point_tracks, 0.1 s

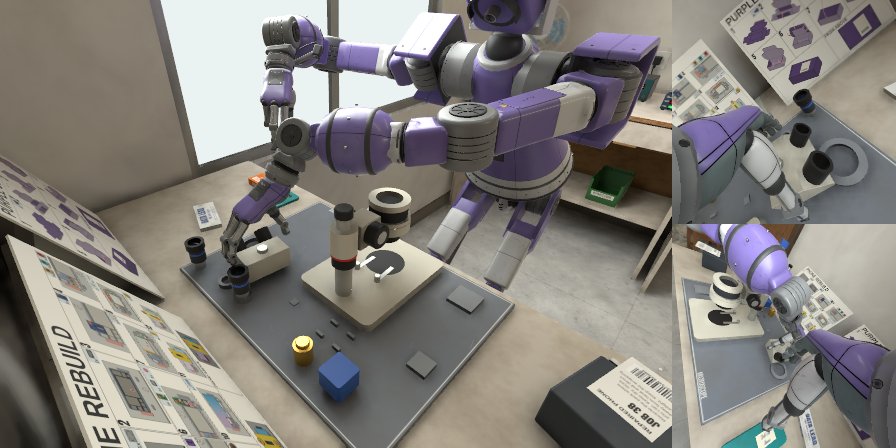R -115 -204 848, 1 84 55, -10 55 -83, 90, tips 15 -6 124, 24 99 125, 6 99 125, -10 40 66. L -157 37 748, 1 83 55, 79 -34 51, 96, tips 15 18 120, 21 -111 121, 4 -111 123, -12 -112 118. Base. Camera 514, -1 -83 -55
0: (279.7, 78.3, 0.783)
1: (289.6, 125.5, 0.894)
2: (279.3, 142.3, 0.803)
3: (0.015, -0.006, 0.124)
4: (0.024, 0.099, 0.125)
5: (0.006, 0.099, 0.125)
6: (-0.010, 0.040, 0.066)
10: (248.7, 188.7, 0.682)
11: (281.7, 231.3, 0.778)
12: (229.9, 252.6, 0.719)
13: (0.015, 0.018, 0.120)
14: (0.021, -0.111, 0.121)
15: (0.004, -0.111, 0.123)
16: (-0.012, -0.112, 0.118)
base: (0.000, 0.000, 0.000)

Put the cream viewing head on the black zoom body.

0: (279.8, 78.4, 0.783)
1: (289.6, 125.6, 0.895)
2: (279.3, 142.5, 0.803)
5: (0.006, 0.100, 0.125)
10: (249.3, 192.4, 0.686)
11: (282.0, 234.2, 0.782)
12: (230.6, 255.6, 0.723)
14: (0.021, -0.111, 0.122)
15: (0.004, -0.111, 0.122)
